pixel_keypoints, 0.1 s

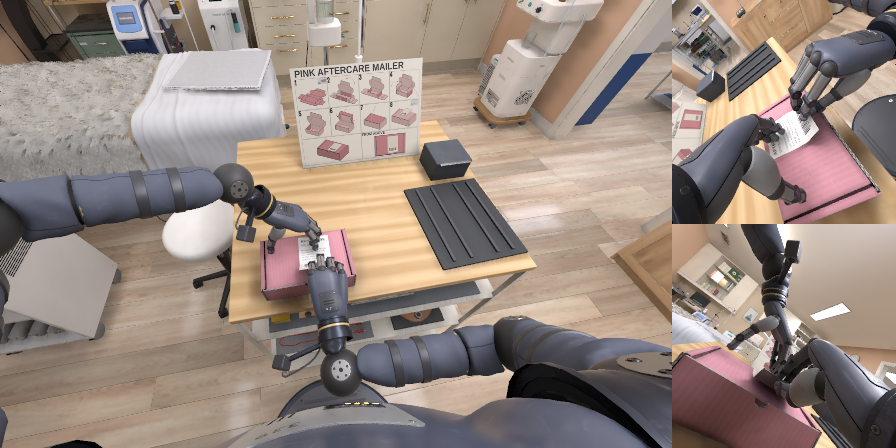R -45 97 610, -15 -32 94, -11 -94 -34, 0, tips 15 40 124, 20 51 125, 4 51 124, -12 46 120, -27 49 109. L -102 56 648, -10 66 75, -97 10 -22, 86, tips 15 5 124, 21 -99 125, 4 -94 126, -12 -99 122, -28 -98 105. Base. Head -8 54. Camera 1523, 0 -59 -81

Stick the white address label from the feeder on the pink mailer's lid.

R484604502480568503479552500t500497500i500503500m500502500r500504500l500504500 L458486519432540510479533517t500500501i500500500m497481499r500500500l500500500 B500500500
